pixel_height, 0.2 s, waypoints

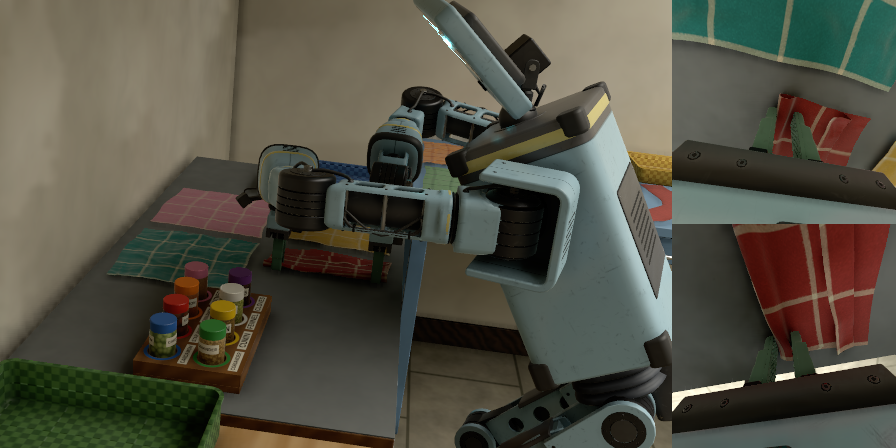R 160 706 1598, 1 100 0, 9 0 100, 19. L -49 706 1616, -2 100 0, 10 0 99, 20. Base. Camera 720, 4 35 94, 99 -11 0

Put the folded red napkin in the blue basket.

R375273012500500500491 L277260012499500500490 B500499499
